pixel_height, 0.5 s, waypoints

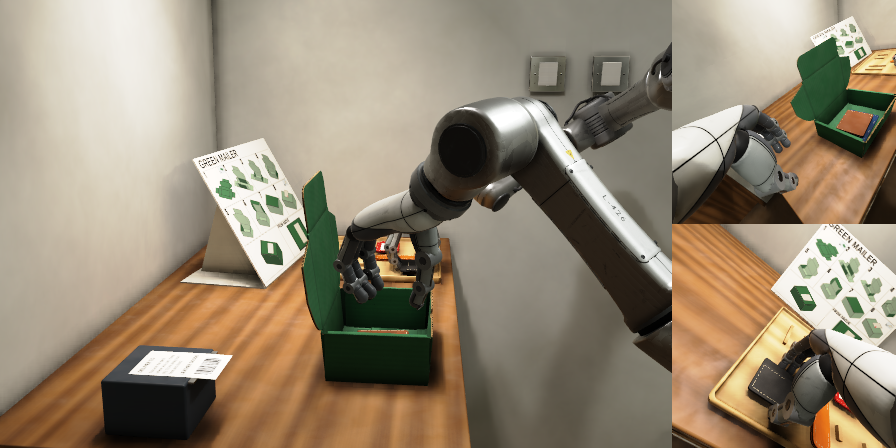R 166 441 1558, -2 100 0, -99 -2 12, 54, tips 12 12 134, 25 82 135, 6 82 135, -11 82 131. L 67 261 814, 6 96 27, 85 9 -52, 40, tips 14 -22 134, 25 -79 135, 7 -79 135, -11 -79 131. Base. Camera 463, 0 22 98, 100 1 0

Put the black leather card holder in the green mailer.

R412227105500500501485t501514499i499494499m500496499r500498499 L394288203500500500501t500501500i500500500r500501500 B500500500
